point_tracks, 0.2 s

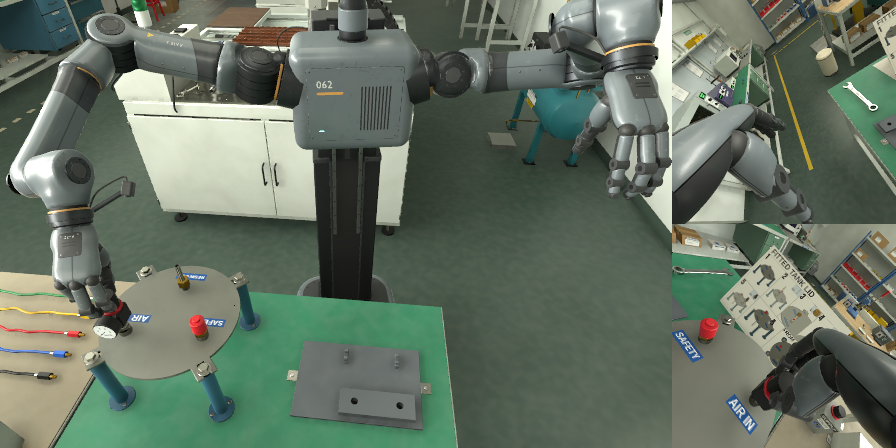R -400 129 692, 1 75 66, 22 64 -74, 24, tips 17 26 123, 25 66 125, 6 67 125, -14 43 56. L 401 -87 601, 1 76 65, -5 -65 76, 96, tips 17 13 122, 29 -106 123, 6 -107 125, -18 -107 121. Base. Camera 802, -1 -76 -65
0: (75.8, 247.9, 0.613)
1: (108.7, 287.3, 0.708)
2: (103.5, 306.7, 0.676)
3: (0.017, 0.026, 0.123)
4: (0.025, 0.066, 0.125)
5: (0.006, 0.067, 0.125)
6: (-0.014, 0.043, 0.056)
10: (637.7, 88.4, 0.523)
11: (579.1, 146.3, 0.645)
12: (621.9, 188.0, 0.558)
13: (0.017, 0.013, 0.122)
14: (0.029, -0.106, 0.123)
15: (0.006, -0.107, 0.125)
16: (-0.018, -0.107, 0.121)
base: (0.000, 0.000, 0.000)

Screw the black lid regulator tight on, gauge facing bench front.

0: (76.0, 246.9, 0.613)
1: (108.6, 286.3, 0.708)
2: (103.9, 305.9, 0.676)
3: (0.017, 0.025, 0.123)
5: (0.006, 0.068, 0.125)
6: (-0.013, 0.041, 0.057)
10: (637.8, 88.1, 0.523)
11: (579.2, 146.1, 0.646)
12: (621.9, 187.7, 0.558)
